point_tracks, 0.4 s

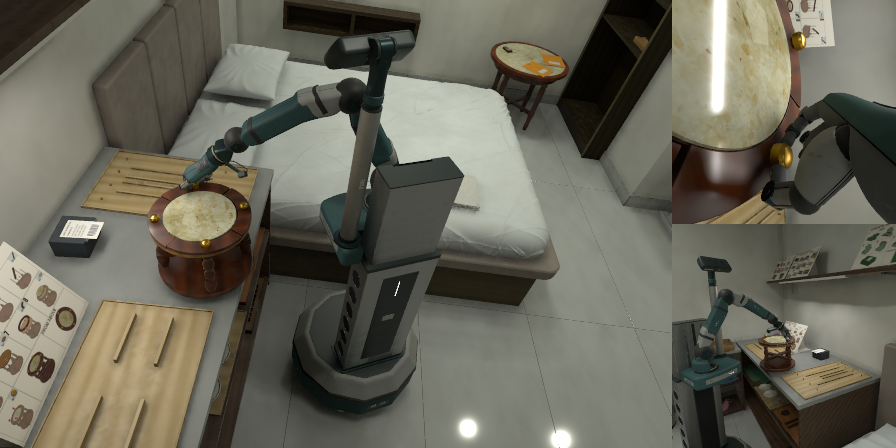R -452 -125 1503, -39 32 86, -79 36 -49, 12, tips 16 27 107, 20 64 108, 6 43 64. Base. Camera 2048, 11 -70 -71
0: (198.2, 167.9, 1.399)
1: (197.6, 182.1, 1.510)
2: (188.2, 185.3, 1.495)
3: (0.016, 0.027, 0.107)
4: (0.020, 0.064, 0.108)
5: (0.006, 0.043, 0.064)
base: (0.000, 0.000, 0.000)

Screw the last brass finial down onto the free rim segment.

0: (192.8, 163.3, 1.401)
1: (196.4, 183.7, 1.508)
2: (190.1, 185.1, 1.500)
3: (0.018, 0.038, 0.102)
4: (0.021, 0.050, 0.101)
5: (0.006, 0.044, 0.063)
